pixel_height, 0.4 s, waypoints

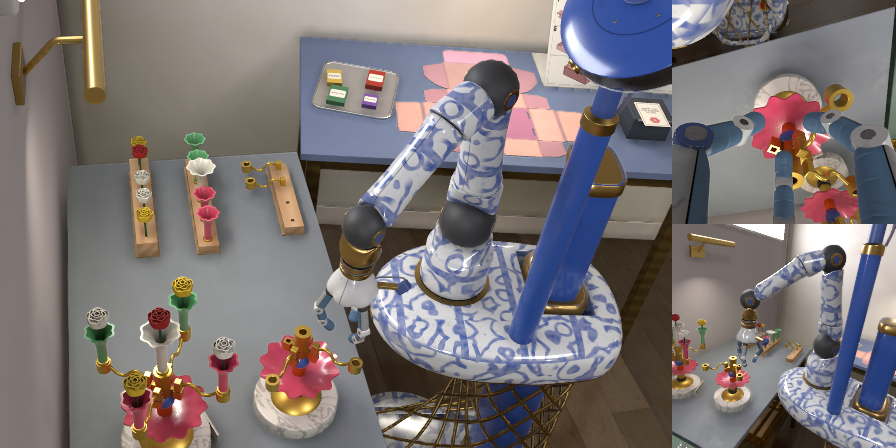R 139 1249 1082, -2 100 0, -51 -1 -86, 40, tips 0 -28 146, 24 14 146, -24 14 147. Base. Camera 1489, 7 68 73, 100 -10 0

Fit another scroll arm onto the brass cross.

R324283222500552501501t500500500i500500500m500500500 B500500500
